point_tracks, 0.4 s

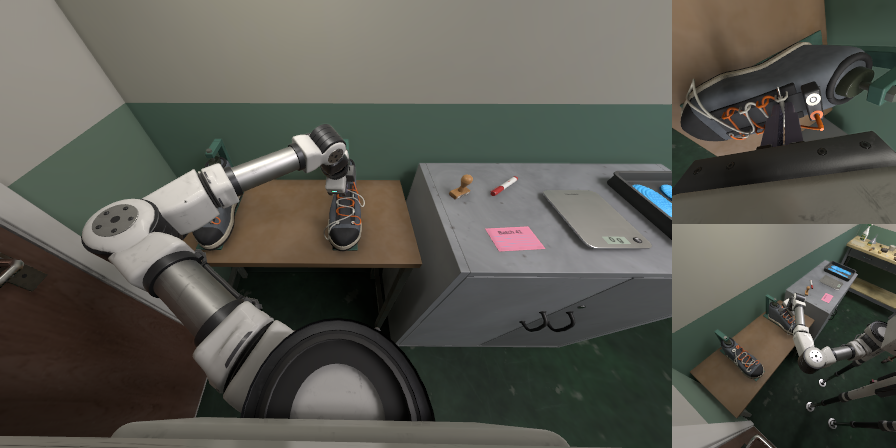R 24 -111 688, 20 25 95, 11 -97 23, 5. Base. Camera 601, 0 -63 -77
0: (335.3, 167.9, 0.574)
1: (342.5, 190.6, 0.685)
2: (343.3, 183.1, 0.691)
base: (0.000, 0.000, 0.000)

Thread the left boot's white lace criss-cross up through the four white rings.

0: (342.3, 168.2, 0.575)
1: (341.5, 191.9, 0.688)
2: (341.4, 181.4, 0.696)
